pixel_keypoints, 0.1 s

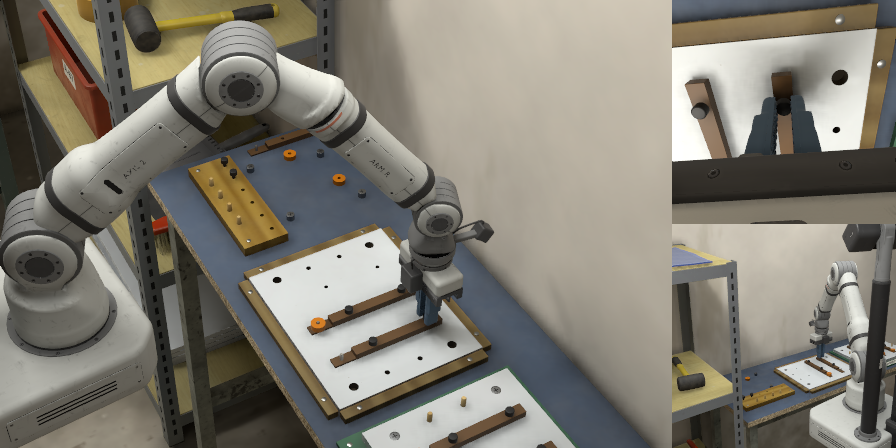R 145 140 1775, 0 74 67, 48 59 -65, 12. Base. Camera 1344, 0 -74 -67

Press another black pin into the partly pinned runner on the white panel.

R594558505586633503593645507 B500500500
